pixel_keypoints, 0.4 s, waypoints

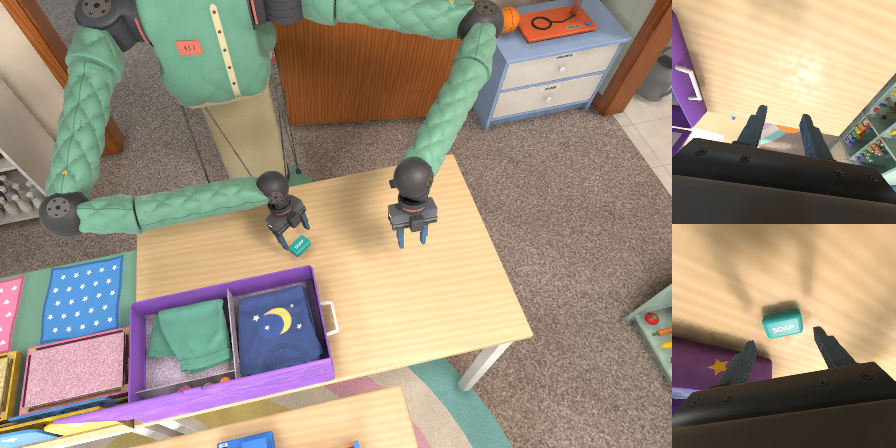R -119 35 1390, 24 63 74, 65 -67 36, 79. L 194 43 1197, 10 71 70, 98 -19 6, 47. Base. Camera 2048, -5 -52 -85

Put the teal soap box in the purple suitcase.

R449490529452542529471512526 L575472500 B500500500
